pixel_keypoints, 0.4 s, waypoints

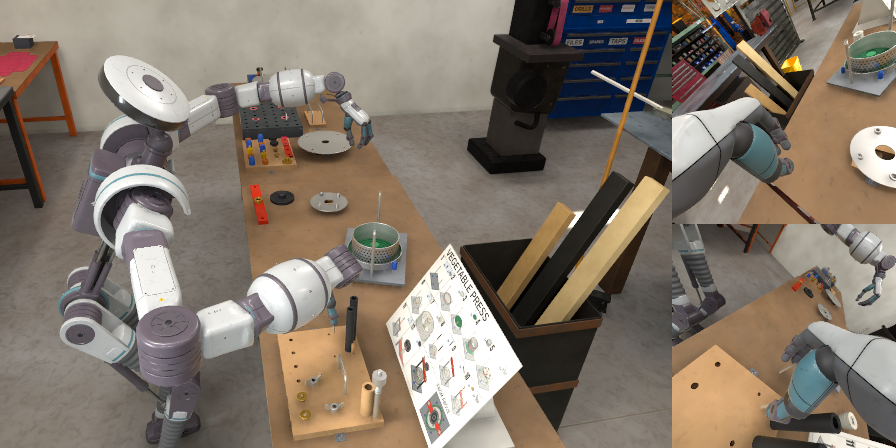R -22 230 1514, 10 82 56, -30 -51 80, 82, tips 22 7 154, 30 106 155, 6 114 155. L 82 -329 2200, -2 84 55, -89 -27 37, 16, tips 21 -40 153, 30 -76 155, 6 -76 155. Base. Camera 1107, 3 -84 -54

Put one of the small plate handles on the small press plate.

R485535556494597560486570549t499507500i500499500m501494500 L521336500t500500500i500500500m500499499 B500500500
